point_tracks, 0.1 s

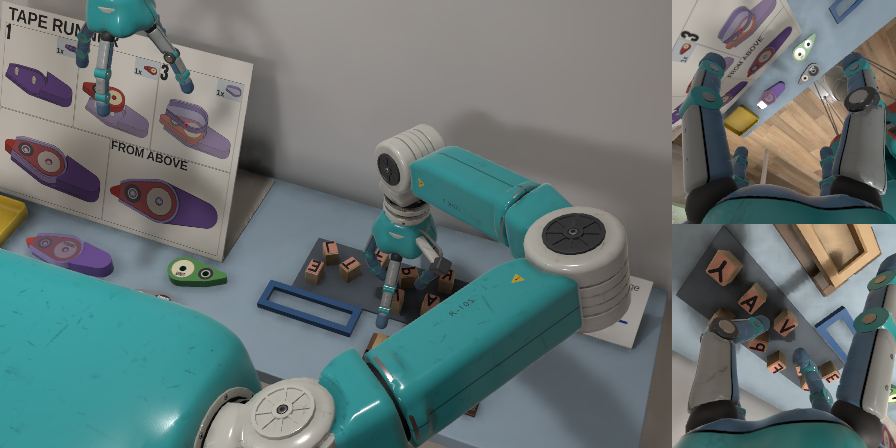R 88 73 1214, -1 71 70, -95 -23 21, 37, tips 0 -28 123, 94 0 111, 0 23 124, -94 0 111. L -251 -188 1091, 0 68 73, 94 25 -24, 126, tips 0 73 123, 73 0 123, 0 -73 123, -73 0 123. Camera 1809, 0 -68 -73
0: (405.2, 213.3, 1.129)
1: (419.3, 280.8, 1.207)
2: (379.1, 270.7, 1.220)
3: (0.000, -0.028, 0.123)
4: (0.094, 0.000, 0.111)
5: (0.000, 0.023, 0.124)
6: (-0.094, 0.000, 0.111)
10: (115.2, -14.2, 1.003)
11: (185.7, 83.9, 1.073)
12: (81.4, 58.8, 1.108)
13: (0.000, 0.073, 0.123)
14: (0.073, 0.000, 0.123)
15: (0.000, -0.073, 0.123)
16: (-0.073, 0.000, 0.123)

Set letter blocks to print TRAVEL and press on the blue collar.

0: (401.6, 218.9, 1.136)
1: (409.5, 284.0, 1.216)
2: (382.2, 277.1, 1.225)
3: (0.000, -0.022, 0.122)
4: (0.096, 0.000, 0.109)
5: (0.000, 0.014, 0.121)
6: (-0.096, 0.000, 0.109)
10: (115.3, -14.1, 1.003)
11: (185.7, 84.0, 1.074)
12: (81.4, 58.8, 1.108)
